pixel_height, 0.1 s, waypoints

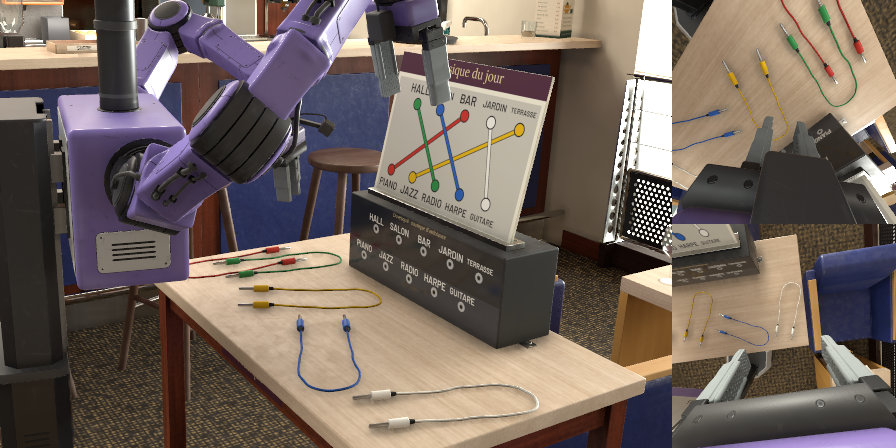R 109 163 1133, 22 97 11, 56 -4 -83, 94. L -80 440 1614, 9 99 8, 39 -11 92, 30. Base. Camera 644, 1 30 95, 100 -3 0

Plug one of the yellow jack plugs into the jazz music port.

R413089481 L272233120500463531500 B500500500
